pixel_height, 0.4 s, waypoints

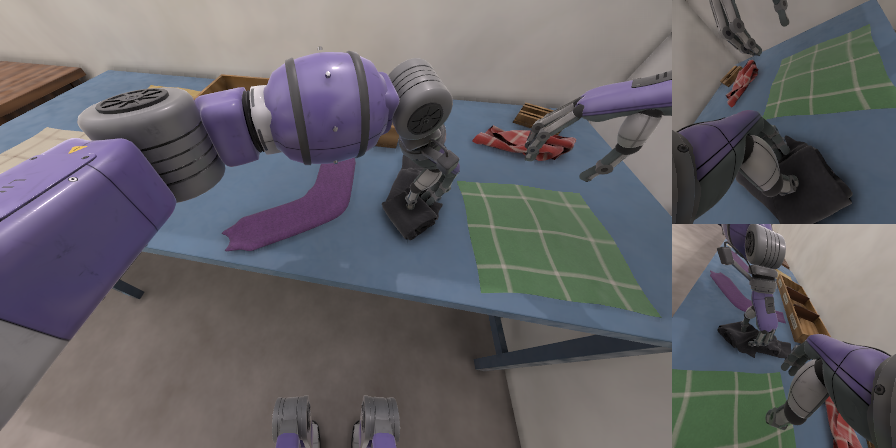R 359 231 290, 0 100 0, -75 0 66, 62, tips 15 9 124, 21 86 125, 4 86 125, -13 86 121. L 174 341 307, -12 99 -6, -89 -13 -44, 33, tips 15 -21 124, 21 -69 125, 4 -69 125, -13 -69 122. Base. Head 0 54. Camera 373, 0 81 59, 100 0 0

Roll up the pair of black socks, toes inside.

R560161142500500500499t500500500i499500500m500500500r500501500 L420200031501500498487t500493500i500507500m500507500r500506500 B500500500 E500500
